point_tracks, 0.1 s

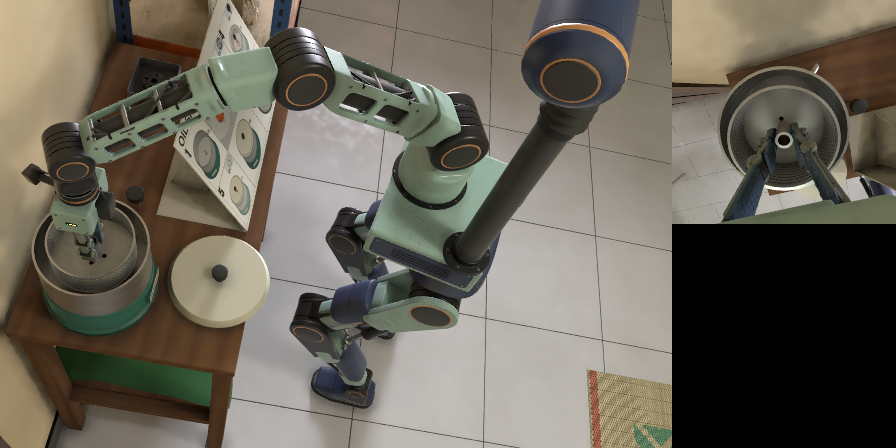R -431 34 1299, -16 49 86, 11 -85 51, 24. Base. Camera 1375, 17 -49 -86
0: (82.0, 208.1, 1.197)
1: (87.3, 253.5, 1.288)
2: (94.4, 231.8, 1.311)
base: (0.000, 0.000, 0.000)

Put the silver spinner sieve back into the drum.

0: (82.4, 209.4, 1.200)
1: (89.6, 248.6, 1.298)
2: (92.8, 238.8, 1.308)
